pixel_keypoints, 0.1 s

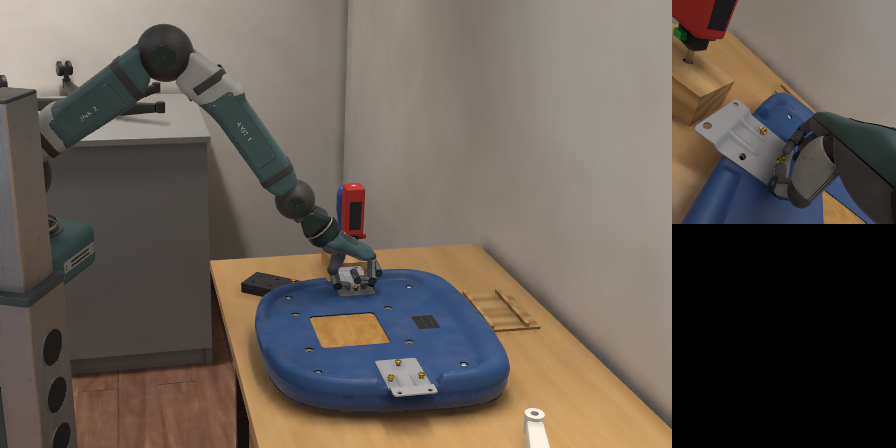R 39 134 1751, 3 94 35, 99 -8 12, 7, tips 18 31 106, 18 64 108, 7 43 73. Base. Camera 787, 3 -94 -34

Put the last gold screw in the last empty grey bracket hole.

R517512499510596499526595499t500500500i500500500m500500501 B500500500
